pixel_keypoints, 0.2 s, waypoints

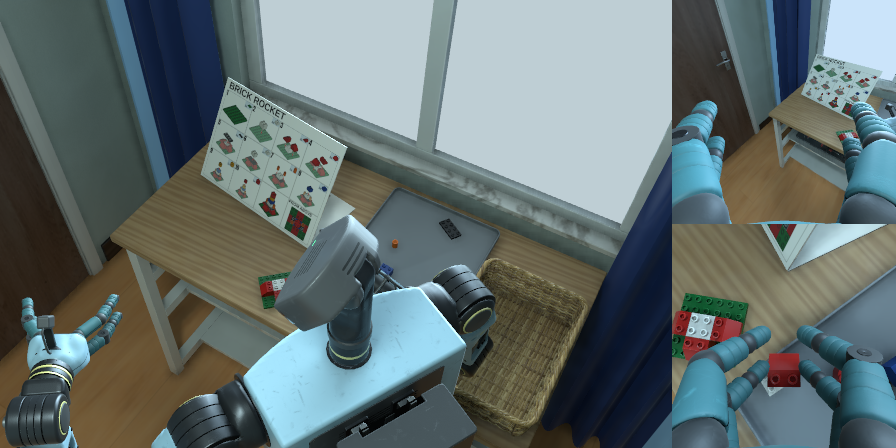R -27 113 1722, -21 14 97, 92 -30 25, 21, tips 19 -19 131, 19 19 131, -19 21 132, -19 -22 132. L -423 141 1129, -10 -56 82, 99 -3 10, 112, tips 19 66 131, 19 -66 131, -19 -66 131, -19 66 131. Base. Camera 1467, 0 -64 -76

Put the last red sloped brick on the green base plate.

R470552506455561507472556506t500500500i500500500m500489496r500512496 L221710500279627500195632500 B500500500
